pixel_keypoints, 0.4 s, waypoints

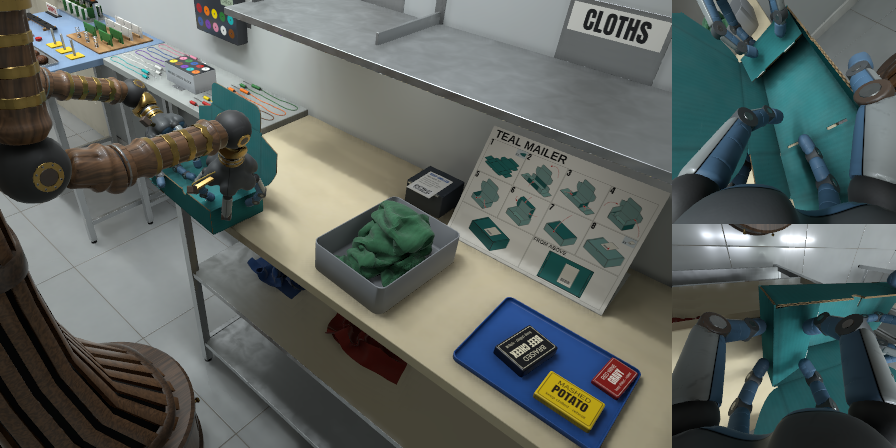R -274 -65 1371, -19 49 85, 3 -87 50, 76, tips 0 -47 179, 47 1 178, 0 48 179, -48 0 179. L -401 -164 1509, 65 75 -8, -61 46 -64, 176, tips 0 117 177, 15 0 179, -2 -78 179, -47 -1 179. Base. Camera 1733, 4 -79 -61

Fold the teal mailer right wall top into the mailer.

R387421523392489510396452516t500500500i502499501m500500500r500500500 L333370503333434505383397498t500499500i500500499m499505500r483498502
